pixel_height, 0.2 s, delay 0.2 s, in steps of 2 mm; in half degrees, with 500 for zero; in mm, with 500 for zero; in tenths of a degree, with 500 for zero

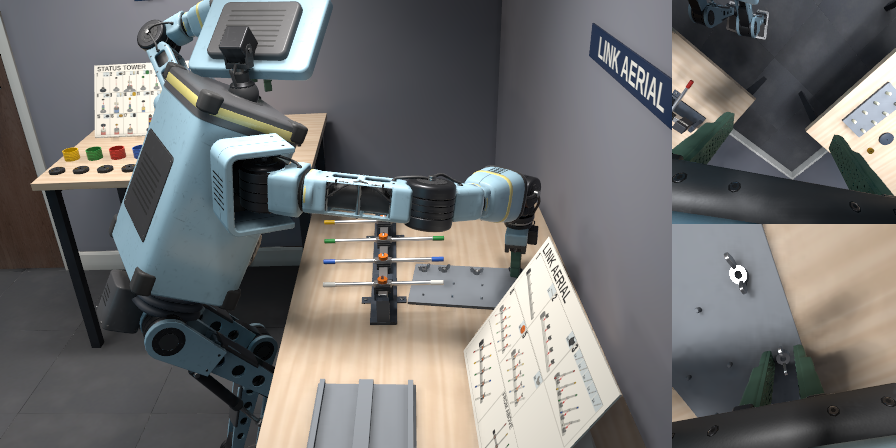R 370 846 1351, 0 100 0, 32 0 95, 23. L -251 492 1869, 0 100 0, -43 0 90, 110. Base. Camera 1628, -3 46 89, 100 7 0

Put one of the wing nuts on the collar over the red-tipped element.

R514269389501500499477 L260081568 B500500500
